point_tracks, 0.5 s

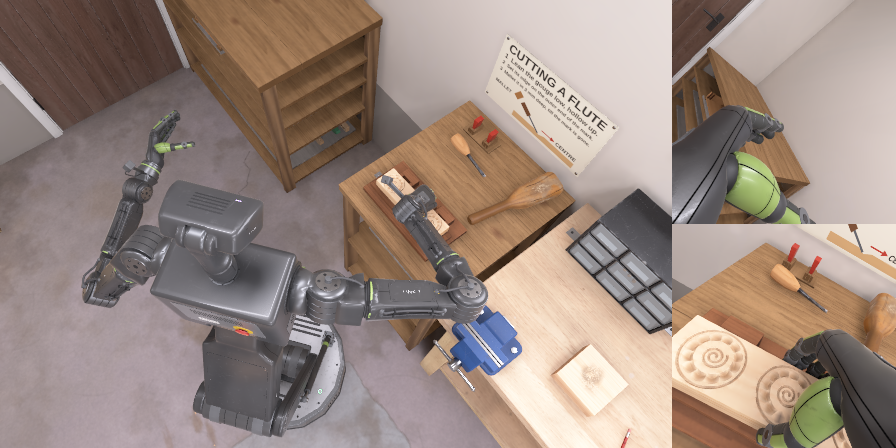R 236 -67 1512, -14 22 96, 77 -59 25, 63, tips 15 4 124, 21 82 125, 4 82 125, -13 81 122, -27 87 110. L -454 -280 1440, 86 -48 14, 50 82 -28, 96, tips 15 12 123, 21 -106 124, 4 -106 125, -13 -107 122, -28 -104 102. Base. Camera 2278, -2 -42 -91
0: (422.9, 190.4, 1.396)
1: (401.1, 209.3, 1.501)
2: (420.6, 193.9, 1.522)
3: (0.015, 0.004, 0.124)
4: (0.021, 0.082, 0.125)
5: (0.004, 0.082, 0.125)
6: (-0.013, 0.081, 0.122)
7: (-0.027, 0.087, 0.110)
10: (144.3, 146.9, 1.423)
11: (189.9, 143.4, 1.424)
12: (173.6, 113.5, 1.456)
13: (0.015, 0.012, 0.123)
14: (0.021, -0.106, 0.124)
15: (0.004, -0.106, 0.125)
16: (-0.013, -0.107, 0.122)
17: (-0.028, -0.104, 0.102)
base: (0.000, 0.000, 0.000)

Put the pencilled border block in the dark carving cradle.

0: (424.8, 190.5, 1.417)
1: (404.6, 207.3, 1.525)
2: (420.7, 195.1, 1.541)
3: (0.015, 0.062, 0.106)
4: (0.020, 0.050, 0.117)
5: (0.005, 0.065, 0.120)
6: (-0.013, 0.072, 0.121)
7: (-0.027, 0.089, 0.109)
10: (144.2, 146.9, 1.423)
11: (189.8, 143.4, 1.424)
12: (173.5, 113.5, 1.456)
